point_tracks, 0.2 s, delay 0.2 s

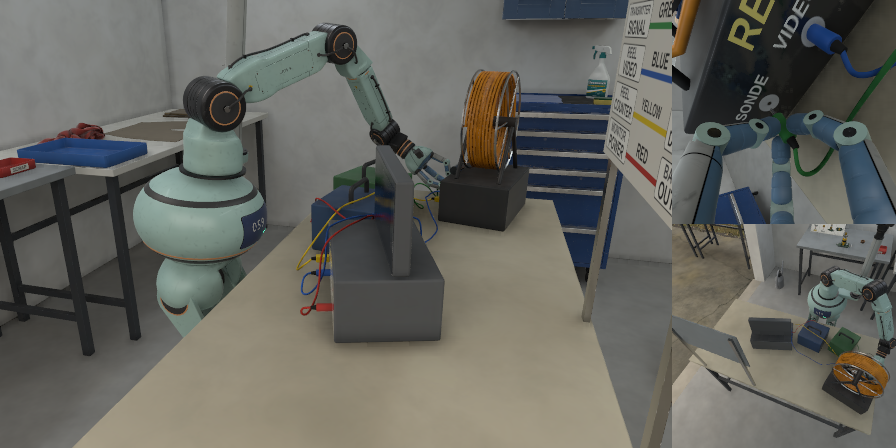R 342 -127 1644, 75 64 -15, -49 70 52, 9, tips 0 -12 143, 12 4 144, -12 4 144. Base. Camera 493, 0 -94 -34
0: (416.2, 157.3, 1.662)
1: (449.4, 178.1, 1.636)
2: (443.7, 185.1, 1.651)
3: (0.000, -0.012, 0.143)
4: (0.012, 0.004, 0.144)
5: (-0.012, 0.004, 0.144)
base: (0.000, 0.000, 0.000)

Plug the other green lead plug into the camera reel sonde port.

0: (417.3, 157.4, 1.661)
1: (449.5, 179.6, 1.638)
2: (445.5, 184.3, 1.648)
3: (0.000, -0.011, 0.143)
4: (-0.001, 0.002, 0.137)
5: (0.001, 0.001, 0.137)
